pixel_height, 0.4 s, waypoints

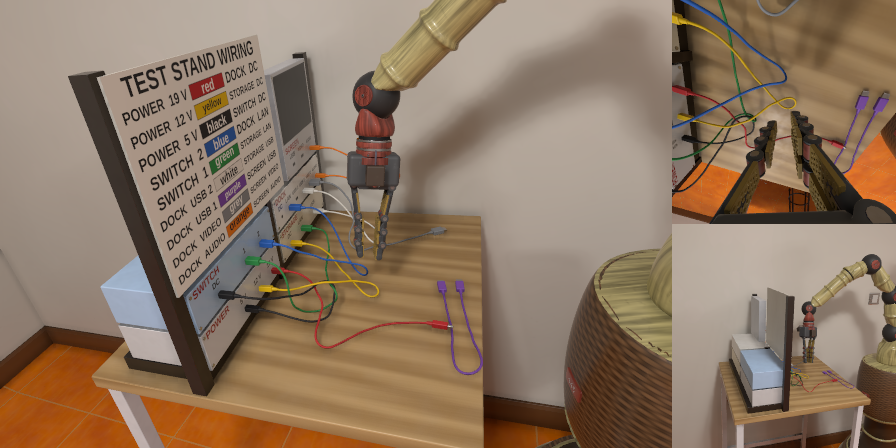R 19 434 689, -12 97 -20, 99 13 2, 20. Base. Camera 549, -5 48 88, 99 10 0

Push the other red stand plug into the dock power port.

R395266096501427492500 B501500500
